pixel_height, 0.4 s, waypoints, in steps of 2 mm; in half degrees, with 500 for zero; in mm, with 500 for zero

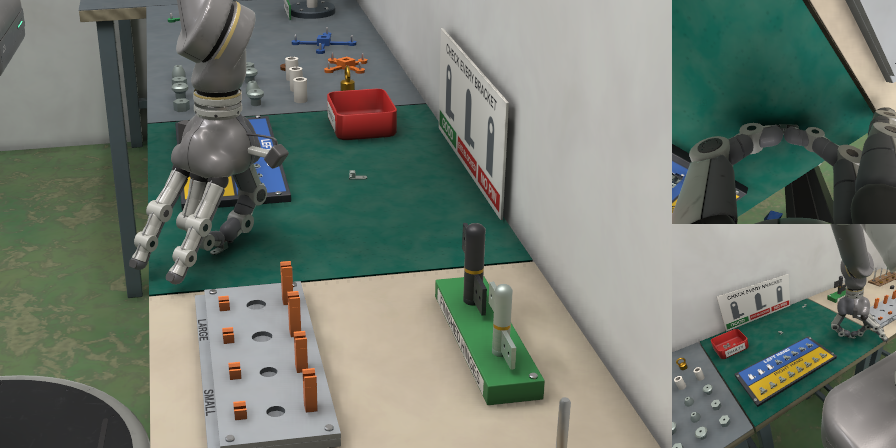R -161 653 1310, -3 100 -4, -59 -5 -80, 1, tips 0 -14 158, 30 118 163, 0 10 160, -30 120 161. Camera 1446, -1 43 90, 100 2 0

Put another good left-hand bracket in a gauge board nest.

R222211408500470500499t500501499i500500500m500497498r500493506
